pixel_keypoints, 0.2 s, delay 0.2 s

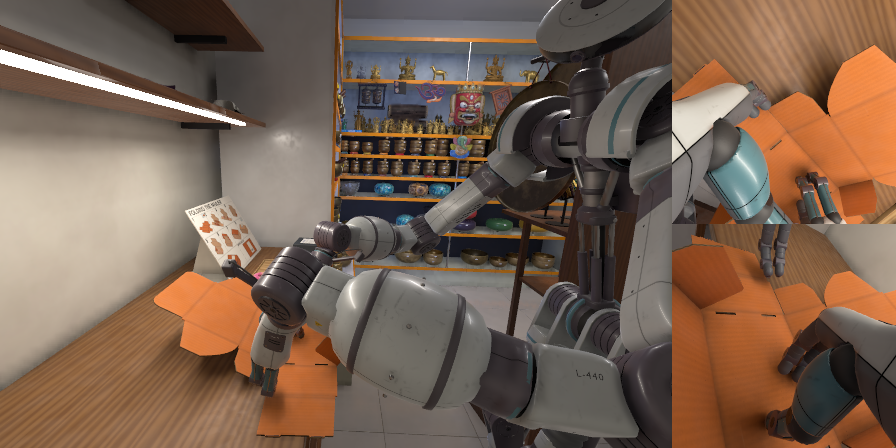R -75 271 856, -2 97 22, -65 15 -74, 49, tips 21 23 153, 30 92 154, 6 92 154. L -117 212 658, -2 9 100, 23 -97 9, 119, tips 22 44 130, 29 -159 130, 6 -160 131. Base. Camera 1316, 3 -98 -22

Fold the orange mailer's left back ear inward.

R471593504479648500463661508t501502500i500500501m500501500 L401672553427603544410699543t500500500m500500500 B500500500
